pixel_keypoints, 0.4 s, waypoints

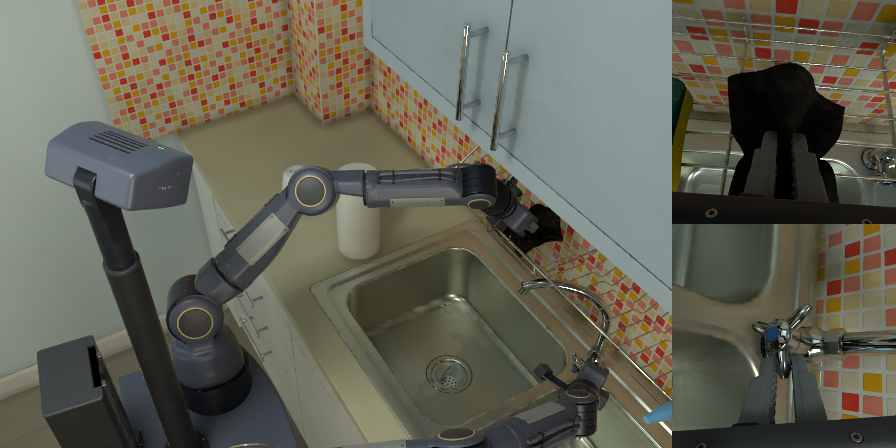R 534 319 1527, 41 -12 91, 38 -88 -29, 12. L 406 0 1515, 62 32 71, 46 59 -66, 10. Base. Camera 1339, -4 -73 -68

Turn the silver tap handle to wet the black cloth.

R744752500748728499752717501 L665447478699476479691467476 B500500500
